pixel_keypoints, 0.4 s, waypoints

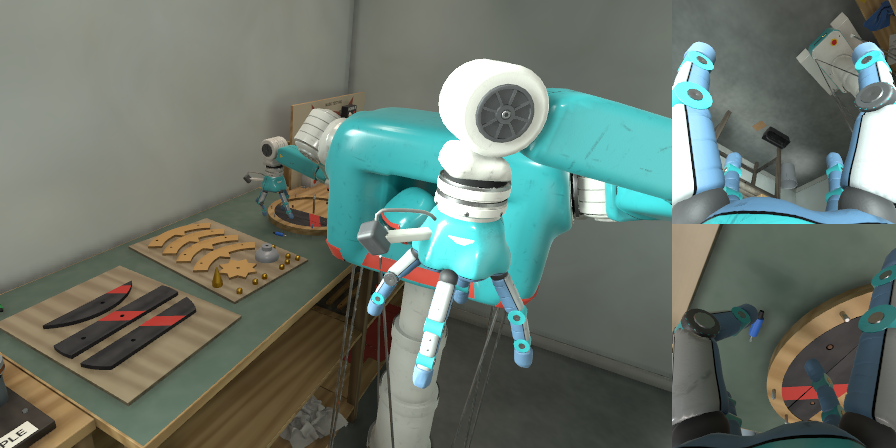R -210 -48 1506, -6 91 41, 69 -26 67, 61, tips 0 -37 123, 90 0 114, 0 37 123, -89 0 115. L 106 103 435, -7 91 40, -89 -24 40, 126, tips 0 73 123, 73 0 123, 0 -73 123, -73 0 123. Base. Camera 1504, 7 -91 -40

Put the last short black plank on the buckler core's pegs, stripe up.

R403443414389501420418495413t500500500i504500496r496500497 L629486499 B500500500
